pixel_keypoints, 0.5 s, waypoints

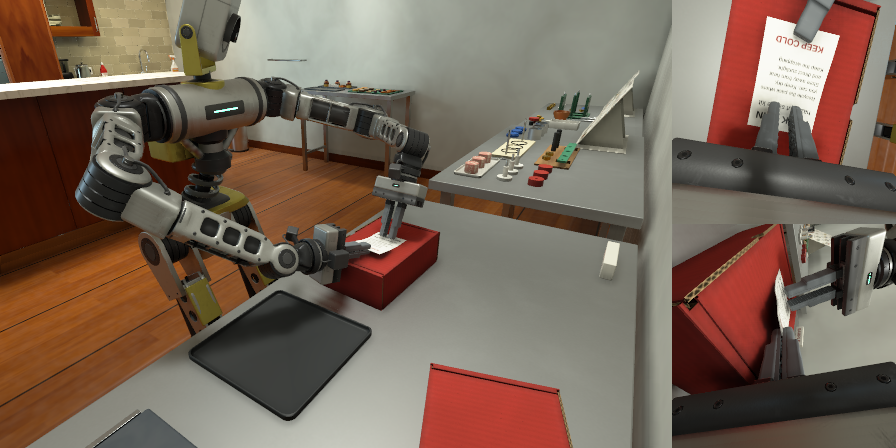R 59 52 861, 79 -7 61, 12 -96 -27, 0. L 120 19 925, -25 97 7, -79 -25 57, 12. Base. Camera 1301, -1 -91 -42

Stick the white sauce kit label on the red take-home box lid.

R481541497526541499527520496 L565439503 B500500500
